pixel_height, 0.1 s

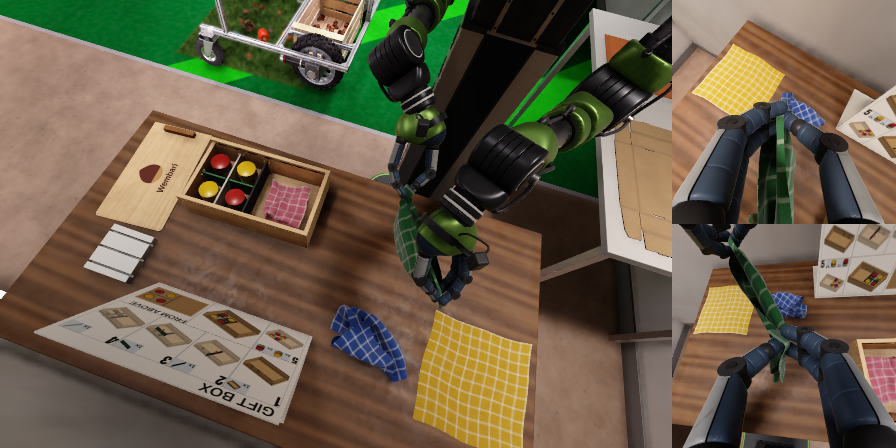R 173 503 309, -12 68 -73, -98 5 21, 0, tips 0 -5 146, 12 5 147, -12 5 148. L 207 502 106, 9 79 -61, -99 1 -14, 0, tips 0 3 146, 12 -5 147, -12 -6 147. Base. Camera 813, 6 91 41, 100 -7 0

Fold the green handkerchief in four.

R405187310501500500500t500522488i500483492m500481490 L437293311500500500500t500480489i500516492m500517492 B500500500
